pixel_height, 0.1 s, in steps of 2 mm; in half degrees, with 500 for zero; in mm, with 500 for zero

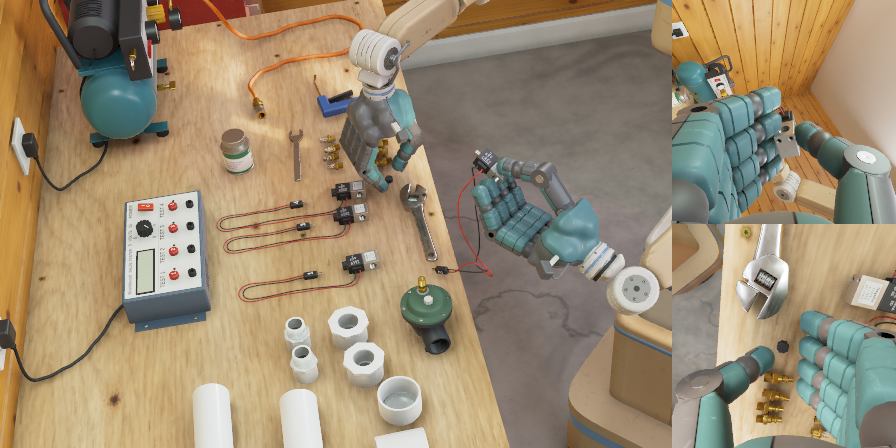R -56 1414 1648, 0 100 0, -94 0 -34, 26, tips 0 -24 178, 43 27 183, 14 27 183, -14 27 183, -43 27 183. L 135 1189 1322, -69 -43 58, 48 -87 -7, 12, tips 0 24 180, 43 -14 183, 14 -14 183, -14 -14 183, -43 -14 183. Camera 2359, -8 69 72, 99 11 0

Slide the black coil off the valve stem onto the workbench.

R386150493498503497507t500493502i500500501m500500501r500500501l500500501 L502180586500500500488t500477491i500510496m500512495r500516492l500510496
